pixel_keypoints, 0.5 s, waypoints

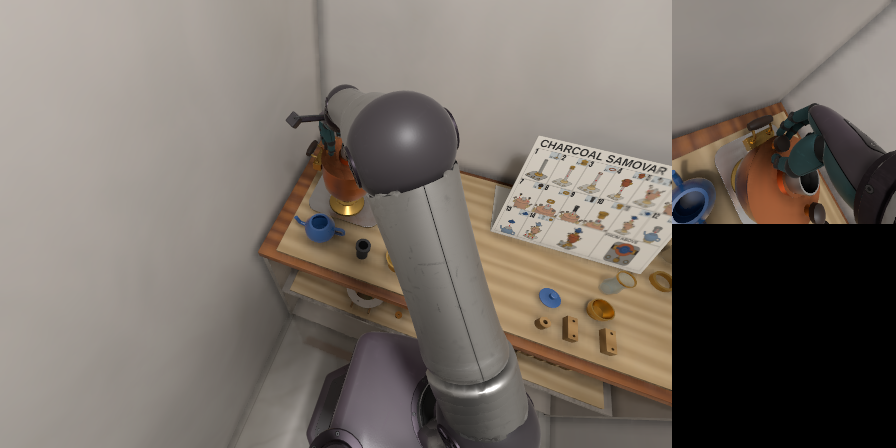R -18 -210 830, 1 53 85, -20 -83 52, 29, tips 15 25 124, 24 68 126, 6 69 126, -10 40 60, -22 40 53. Base. Camera 857, 0 -51 -86

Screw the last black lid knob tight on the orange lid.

R491323492497389494487369495t500500500i499500500m500500500r500500504l500500503 B500500500
